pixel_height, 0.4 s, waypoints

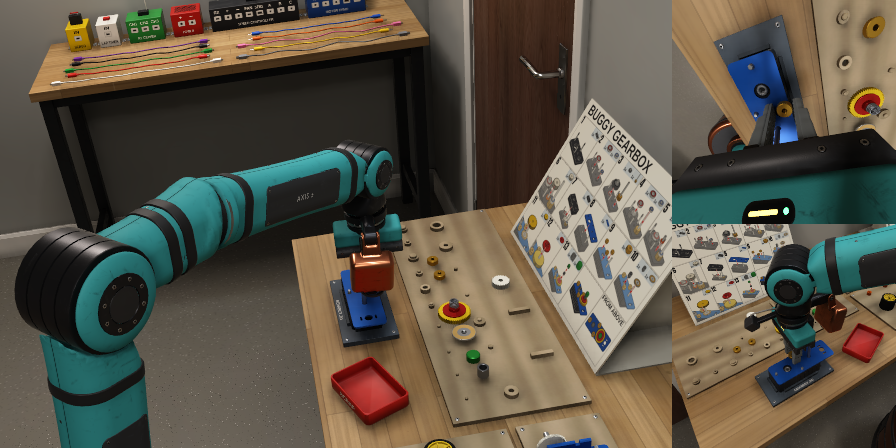R -25 865 1192, 0 100 0, 100 0 7, 26. Camera 928, -5 53 85, 99 10 0

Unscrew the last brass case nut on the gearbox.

R372282062500483500474
